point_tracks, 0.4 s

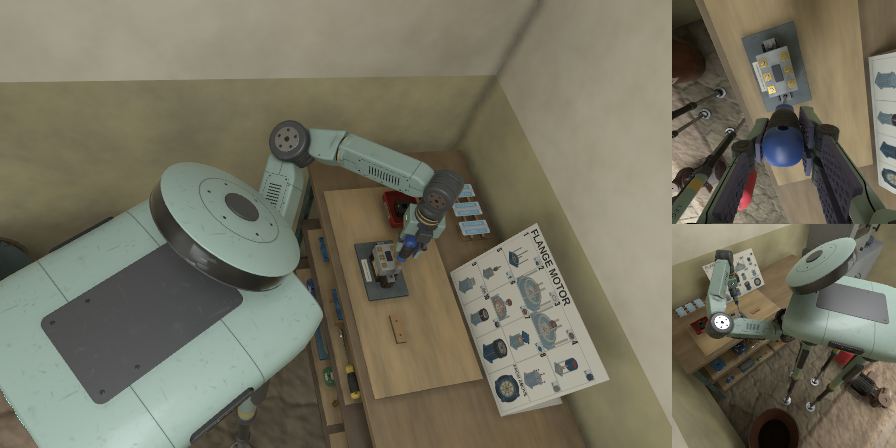R 180 56 1323, -19 52 84, 98 16 12, 31. Base. Camera 1341, 19 -52 -83
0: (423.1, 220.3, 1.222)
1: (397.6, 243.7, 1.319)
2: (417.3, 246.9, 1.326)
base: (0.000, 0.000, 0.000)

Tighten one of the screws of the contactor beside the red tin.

0: (424.6, 220.6, 1.225)
1: (403.4, 239.5, 1.332)
2: (414.1, 252.1, 1.318)
